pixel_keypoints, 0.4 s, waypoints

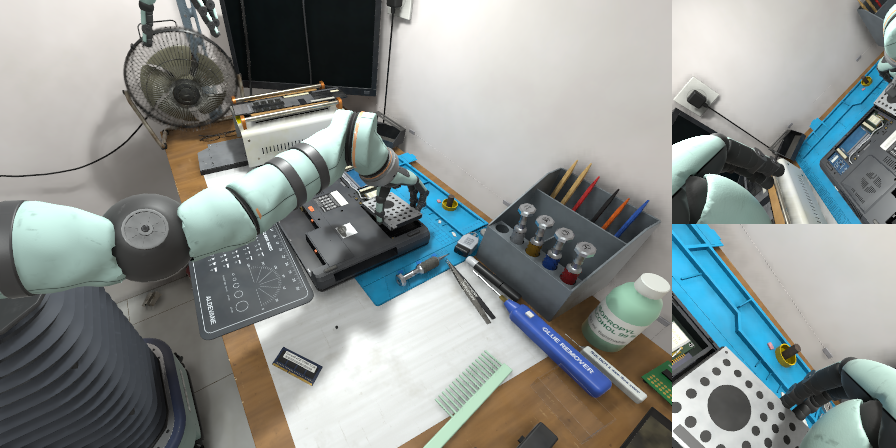R 115 -23 631, 6 78 62, 88 -34 33, 65, tips 13 2 105, 17 79 105, 3 79 105. L -234 -288 512, 2 73 68, -87 35 -35, 81, tips 13 10 103, 18 -89 104, 3 -90 105. Camera 477, -2 -73 -68

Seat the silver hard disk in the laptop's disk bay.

R562389500545488496576470489t501531497i500481500m500488499 L315102500311224500379209500
